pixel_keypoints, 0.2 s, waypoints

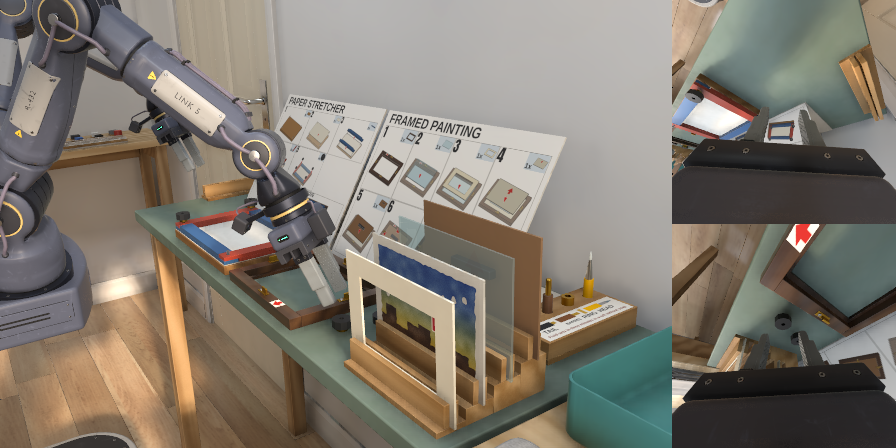R -6 96 938, 46 88 14, 31 -31 90, 42. L -342 -146 1548, 47 87 16, 24 -30 92, 42. Base. Camera 440, -5 -95 -31

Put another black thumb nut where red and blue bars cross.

R457499503489617506502594501 L333343500 B500500500
